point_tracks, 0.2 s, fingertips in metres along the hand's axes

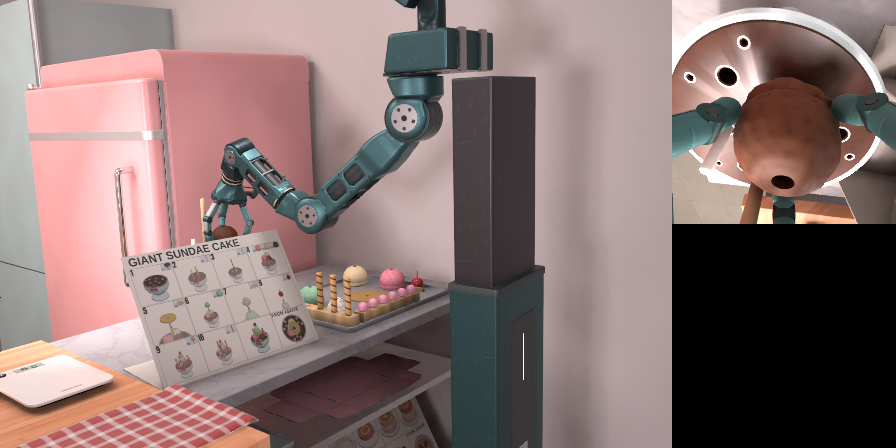R -299 34 1865, -13 98 12, 34 16 -93, 72, tips 0 -42 153, 40 23 152, -39 23 152. Base. Camera 563, -4 -99 -16
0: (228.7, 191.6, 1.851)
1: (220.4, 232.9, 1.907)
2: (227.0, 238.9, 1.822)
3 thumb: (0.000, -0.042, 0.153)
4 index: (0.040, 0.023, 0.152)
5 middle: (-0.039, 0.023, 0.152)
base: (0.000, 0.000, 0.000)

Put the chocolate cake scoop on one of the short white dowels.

0: (228.8, 193.7, 1.851)
1: (221.0, 235.3, 1.902)
2: (226.5, 240.4, 1.830)
3 thumb: (0.000, -0.040, 0.152)
4 index: (0.037, 0.020, 0.152)
5 middle: (-0.035, 0.021, 0.152)
